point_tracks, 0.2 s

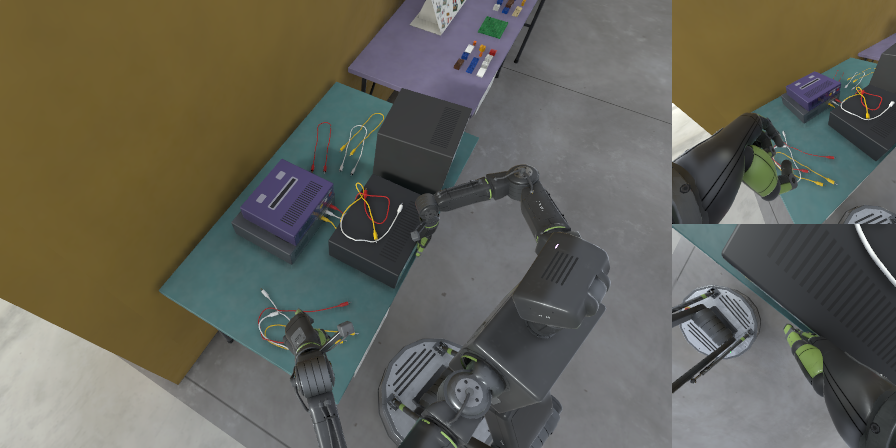R 371 99 1422, 71 65 27, -48 17 86, 28, tips 55 104 75, 27 141 100, 4 153 102, -18 145 98, -40 122 85. L -45 251 980, 30 20 93, 70 62 -36, 11, tips 18 -28 106, 17 -66 108, 7 -43 74, -10 -40 66, -21 -40 59. Base. Camera 1391, 0 -51 -86
0: (418.0, 229.3, 1.390)
1: (445.2, 250.4, 1.402)
2: (435.5, 252.0, 1.443)
3: (0.055, 0.104, 0.075)
4: (0.027, 0.141, 0.100)
5: (0.004, 0.153, 0.102)
6: (-0.018, 0.145, 0.098)
7: (-0.040, 0.122, 0.085)
10: (297.3, 328.1, 0.868)
11: (320.8, 330.7, 0.974)
12: (312.0, 321.6, 0.986)
13: (0.018, -0.028, 0.106)
14: (0.017, -0.066, 0.108)
15: (0.007, -0.043, 0.074)
16: (-0.010, -0.040, 0.066)
17: (-0.021, -0.040, 0.059)
base: (0.000, 0.000, 0.000)

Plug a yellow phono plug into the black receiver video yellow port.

0: (412.9, 224.0, 1.379)
1: (439.1, 245.9, 1.399)
2: (427.1, 246.8, 1.445)
4: (0.026, 0.144, 0.096)
5: (0.004, 0.168, 0.077)
6: (-0.018, 0.145, 0.096)
7: (-0.040, 0.123, 0.085)
10: (296.5, 327.9, 0.869)
11: (320.1, 330.5, 0.975)
12: (311.3, 321.4, 0.987)
14: (0.017, -0.066, 0.107)
17: (-0.022, -0.040, 0.059)
